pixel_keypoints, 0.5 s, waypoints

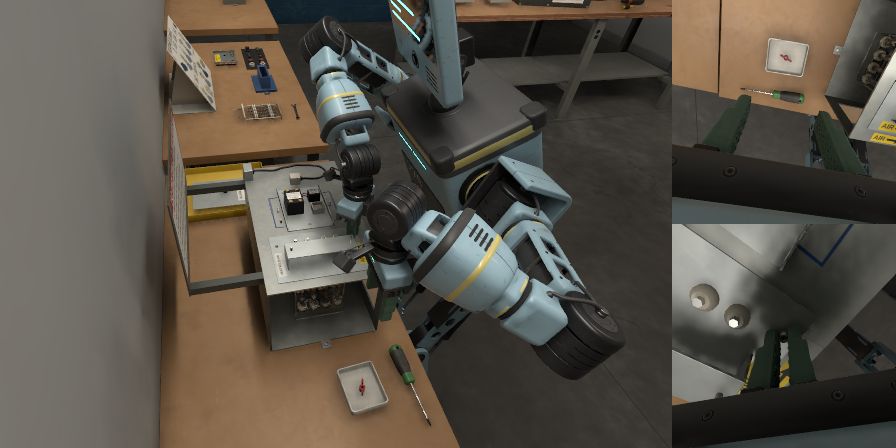R 42 20 1101, -5 75 66, 46 -57 68, 9. L 77 134 796, -6 74 67, -26 -66 71, 64. Base. Camera 1715, 6 -75 -66

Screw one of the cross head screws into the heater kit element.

R519453499512519492516502504 L551539500 B500500500
